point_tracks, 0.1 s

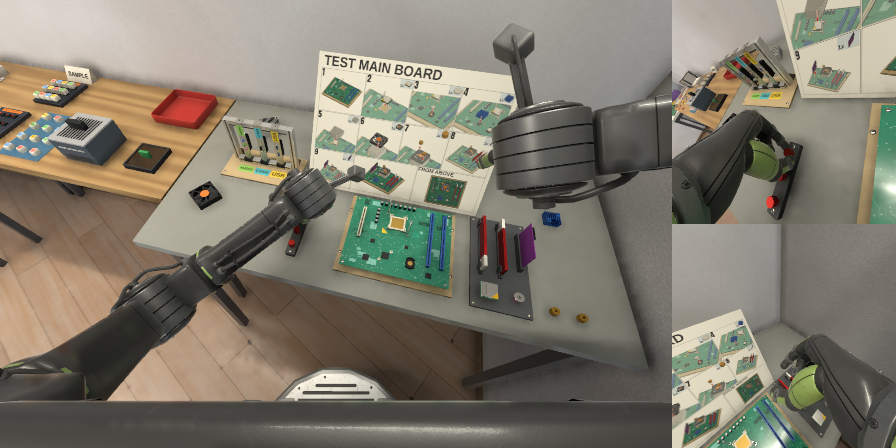R 245 -97 442, -9 -1 100, 97 -23 9, 19, tips 15 23 125, 15 70 125, 6 44 74, -10 40 66, -21 39 60. L -80 -19 682, 1 56 83, 52 71 -48, 1, tips 15 -35 124, 16 -59 125, 6 -44 69, -10 -40 61, -21 -40 55. Base. Head 0 56. Camera 586, 0 -56 -83
0: (570.4, 134.5, 0.322)
1: (487.6, 160.7, 0.440)
2: (511.5, 155.3, 0.444)
3: (0.015, 0.023, 0.125)
4: (0.015, 0.070, 0.125)
5: (0.006, 0.044, 0.074)
6: (-0.010, 0.040, 0.066)
7: (-0.021, 0.039, 0.060)
10: (294.1, 179.3, 0.583)
11: (302.5, 218.1, 0.677)
12: (298.3, 211.7, 0.687)
13: (0.015, -0.035, 0.124)
14: (0.016, -0.059, 0.125)
15: (0.006, -0.044, 0.069)
16: (-0.010, -0.040, 0.061)
17: (-0.021, -0.040, 0.055)
base: (0.000, 0.000, 0.000)
head: (0.000, 0.979)

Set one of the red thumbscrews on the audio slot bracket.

0: (570.3, 134.5, 0.322)
1: (487.5, 160.6, 0.440)
2: (511.4, 155.3, 0.444)
4: (0.014, 0.070, 0.125)
5: (0.006, 0.044, 0.073)
7: (-0.021, 0.039, 0.059)
10: (294.1, 179.3, 0.582)
11: (302.4, 217.9, 0.677)
12: (298.4, 211.9, 0.687)
13: (0.016, -0.045, 0.120)
14: (0.018, -0.049, 0.122)
15: (0.006, -0.044, 0.067)
16: (-0.010, -0.040, 0.058)
17: (-0.021, -0.040, 0.053)
